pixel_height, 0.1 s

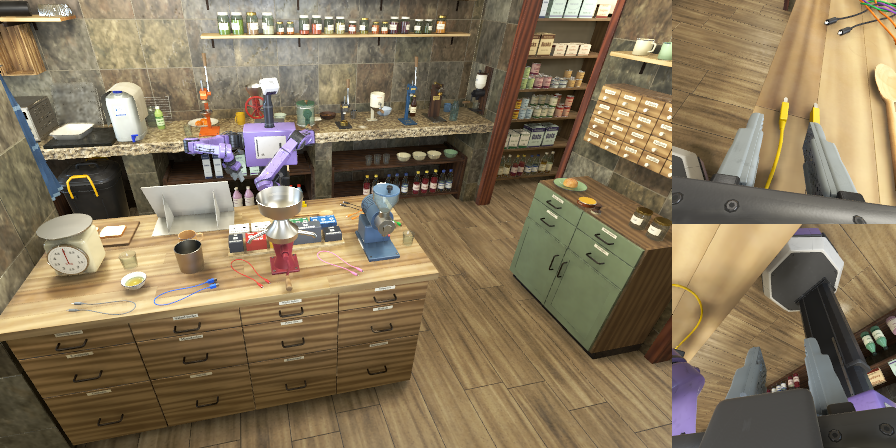R -547 946 1999, 17 92 34, -90 0 44, 38. L -241 1068 2017, 79 54 27, 33 0 -95, 38. Base. Camera 1128, 1 53 85, 100 -1 0

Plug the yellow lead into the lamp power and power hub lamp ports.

R238177182500500500500 L293196056
